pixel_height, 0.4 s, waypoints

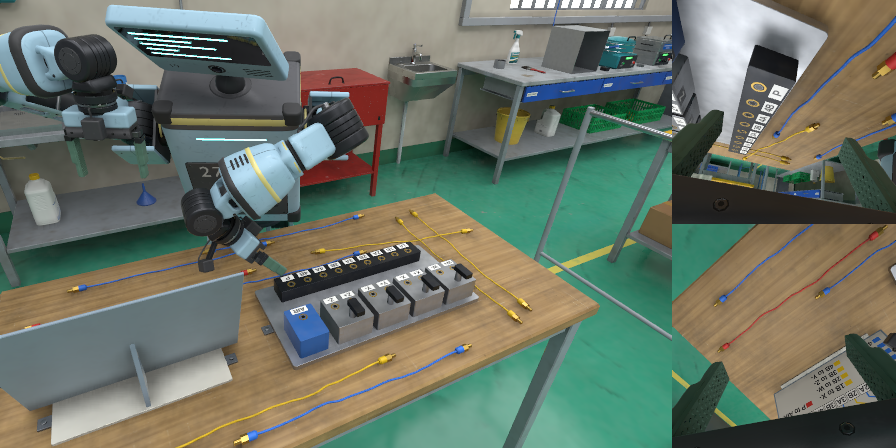R -420 367 763, -1 100 -1, 100 1 6, 105. L -130 577 783, 52 76 39, -60 0 80, 104. Base. Camera 696, 2 52 85, 100 -4 0

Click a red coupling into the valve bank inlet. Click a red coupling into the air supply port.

R093195283486523507480 L258251119500500500477
